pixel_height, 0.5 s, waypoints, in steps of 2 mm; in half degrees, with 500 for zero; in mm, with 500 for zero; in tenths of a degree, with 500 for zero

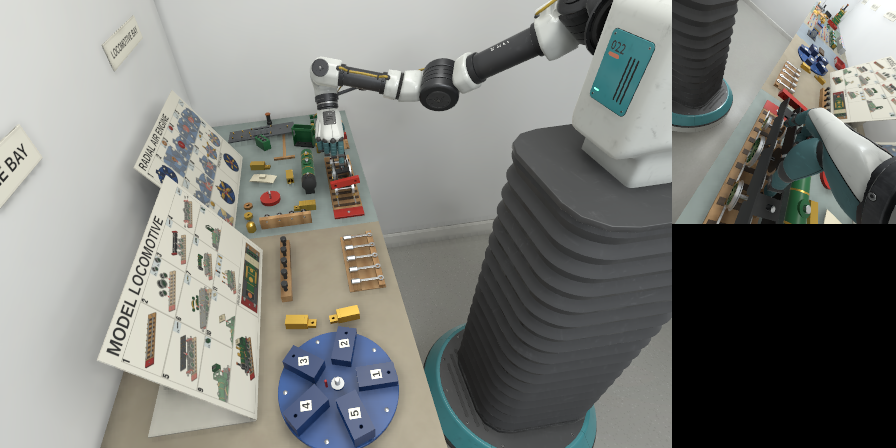R -39 606 949, 2 100 2, 5 2 -100, 67, tips 12 -8 123, 21 104 125, 6 43 74, -10 40 66, -21 40 59. Base. Camera 1553, -5 67 74, 100 8 0

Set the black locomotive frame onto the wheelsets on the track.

R338157472499500502529t499476489i502521489m500500500r500500500l499500500 B500500500
